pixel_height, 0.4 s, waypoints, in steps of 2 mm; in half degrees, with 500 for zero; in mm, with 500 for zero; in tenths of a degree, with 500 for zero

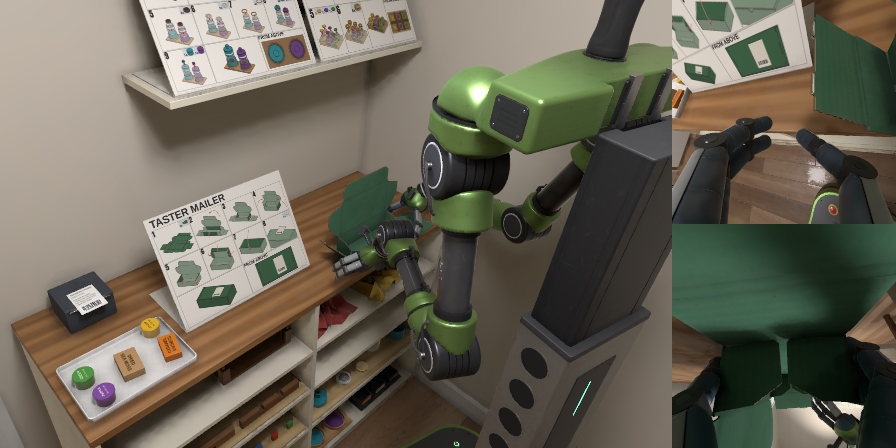R 261 961 1408, -50 72 -49, 71 0 -71, 126, tips 0 -72 145, 12 68 145, -12 75 145. L 78 911 1109, -70 70 14, 60 48 64, 26, tips 0 22 145, 12 -21 147, -12 -21 147. Base. Camera 1845, 4 56 83, 100 -6 0

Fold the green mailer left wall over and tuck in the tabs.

R395228442501500500486t500531506i500454500m500490504 L338265463522510506501t500500500i500500500m500500500 B500500500
